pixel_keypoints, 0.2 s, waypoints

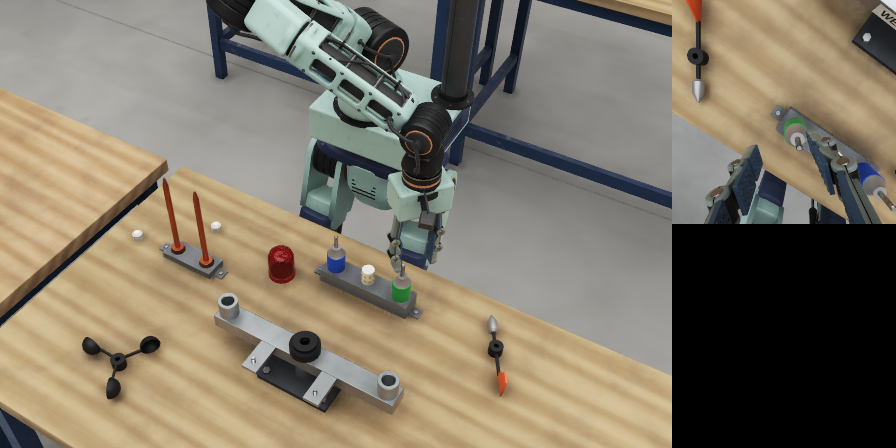R 139 56 1400, 1 71 70, -95 22 -22, 54. Base. Camera 1173, 0 -71 -71

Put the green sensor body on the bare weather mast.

R580472501595538500556553500 B500500500
